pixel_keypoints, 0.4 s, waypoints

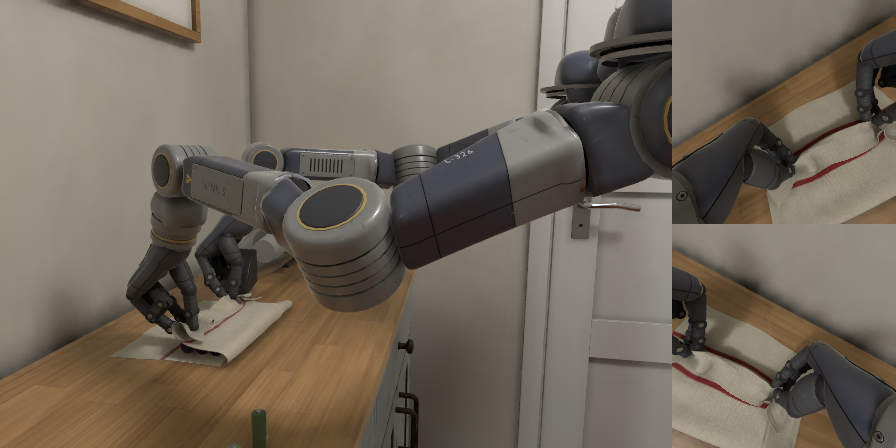R -188 120 929, 24 96 -13, -92 27 28, 0, tips 15 35 123, 24 46 124, 6 46 124, -10 43 56, -22 42 51. L -220 144 784, 34 90 26, 92 -27 -28, 0, tips 15 -36 125, 24 -48 125, 5 -47 126, -10 -43 56, -22 -42 51. Base. Camera 1178, 0 -99 -16

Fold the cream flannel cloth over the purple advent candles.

R379498498401598496374604505t499485501i501526501m500525501r500498507l500498505 L316533494359643494330648504t500516500i500477501m501478500r500502507l501502506 B500500500
